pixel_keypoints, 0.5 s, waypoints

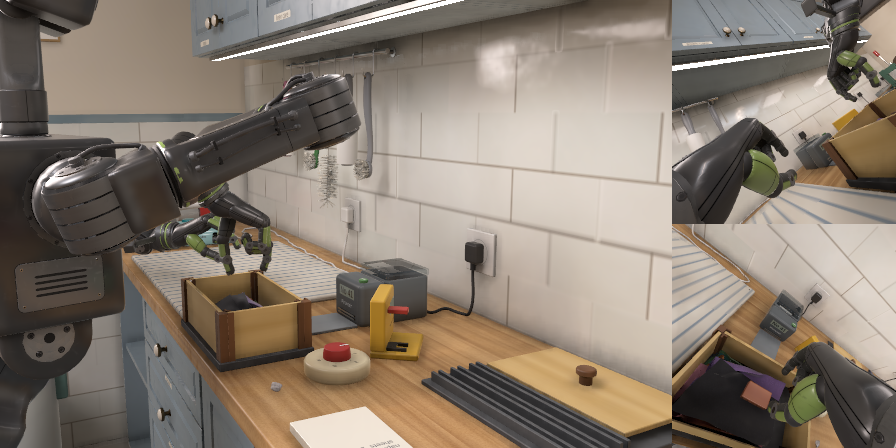R -156 73 1155, 1 99 16, 93 -7 35, 28, tips 15 17 125, 15 76 125, 6 44 74, -10 41 65, -21 39 60. L -222 57 1388, 81 57 -15, -51 80 31, 11, tips 15 -28 124, 16 -65 125, 6 -43 74, -10 -40 66, -21 -39 59. Base. Camera 406, -1 -99 -17

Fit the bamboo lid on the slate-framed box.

R481433439469542443496540439t500499500i500501500m500500500r500500500l500500500 L351491500392546499397532501t500500500i500500500m500500499r500500500l500500500 B500500500
